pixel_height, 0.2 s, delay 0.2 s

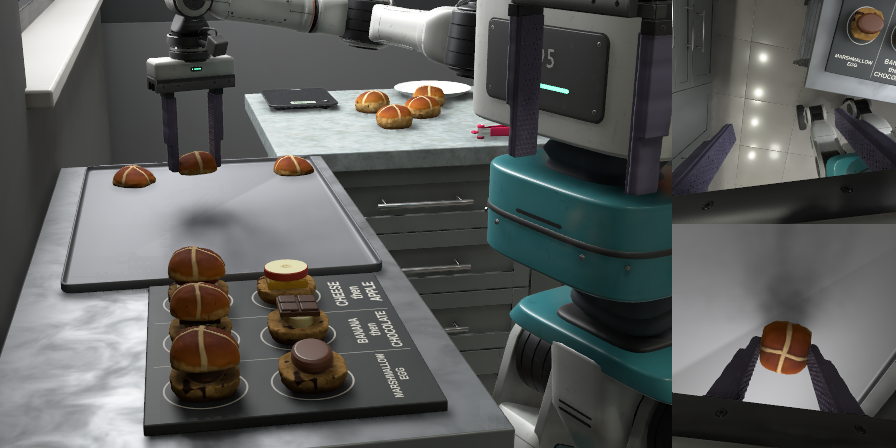R -228 385 1548, -1 100 1, -88 0 -47, 59. L 194 193 779, 0 100 0, -48 0 88, 128. Base. Camera 465, 0 30 95, 100 0 0

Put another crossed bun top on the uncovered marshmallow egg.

R205170089499506500499 L577157272 B500500500
